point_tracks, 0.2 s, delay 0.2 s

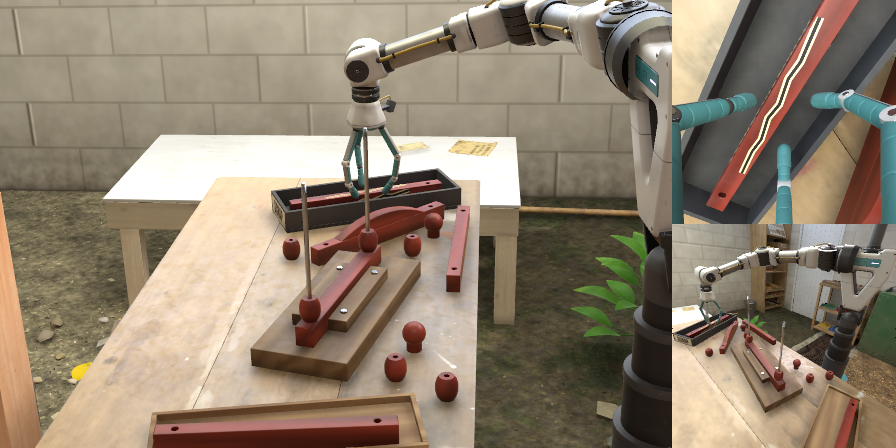R 70 -79 2343, 3 92 39, 29 36 -89, 64, tips 0 -39 200, 33 19 200, -33 19 200. Base. Camera 1612, -4 -92 -39
0: (365.6, 135.4, 2.297)
1: (360.8, 181.1, 2.380)
2: (372.8, 193.6, 2.306)
3: (0.000, -0.039, 0.200)
4: (0.033, 0.019, 0.200)
5: (-0.033, 0.019, 0.200)
base: (0.000, 0.000, 0.000)

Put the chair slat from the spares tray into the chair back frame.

0: (360.5, 104.8, 2.210)
1: (355.7, 152.9, 2.296)
2: (368.0, 166.0, 2.216)
3: (0.000, -0.041, 0.200)
4: (0.035, 0.021, 0.200)
5: (-0.035, 0.021, 0.200)
